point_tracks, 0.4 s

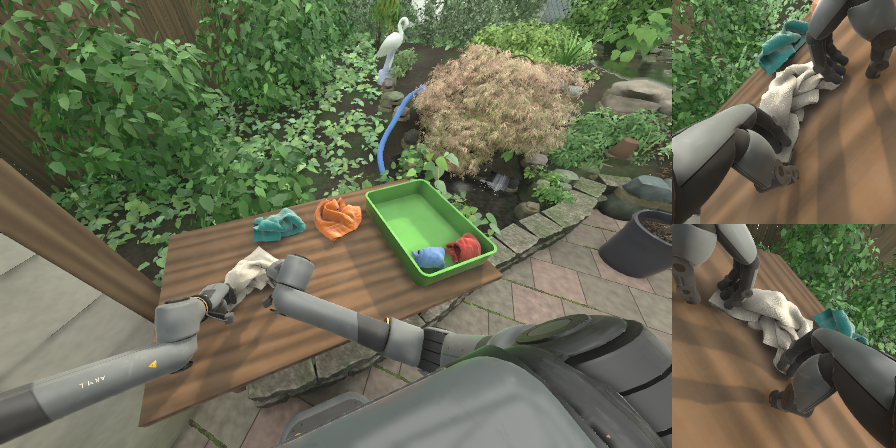R -173 201 716, 1 70 72, -67 -53 53, 30, tips 17 23 123, 26 70 124, 6 70 124, -15 70 121. L -319 251 669, 0 70 71, 13 71 -69, 29, tips 17 -24 124, 26 -69 124, 6 -69 124, -15 -70 121. Base. Camera 680, 0 -68 -73
0: (272.9, 264.7, 0.630)
1: (285.2, 291.3, 0.703)
2: (276.7, 280.7, 0.729)
3: (0.017, 0.023, 0.123)
4: (0.026, 0.070, 0.124)
5: (0.006, 0.070, 0.124)
6: (-0.015, 0.070, 0.121)
10: (212.5, 287.1, 0.584)
11: (226.4, 315.2, 0.652)
12: (229.7, 299.3, 0.686)
13: (0.017, -0.024, 0.124)
14: (0.026, -0.069, 0.124)
15: (0.006, -0.069, 0.124)
16: (-0.015, -0.070, 0.121)
base: (0.000, 0.000, 0.000)

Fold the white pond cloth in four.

0: (280.3, 266.0, 0.630)
1: (292.0, 292.6, 0.702)
2: (283.2, 281.9, 0.729)
4: (0.026, 0.070, 0.125)
5: (0.006, 0.070, 0.125)
10: (211.3, 290.9, 0.579)
11: (225.4, 319.3, 0.647)
12: (229.2, 302.7, 0.682)
13: (0.017, -0.023, 0.124)
14: (0.025, -0.070, 0.125)
15: (0.006, -0.071, 0.125)
16: (-0.014, -0.070, 0.121)
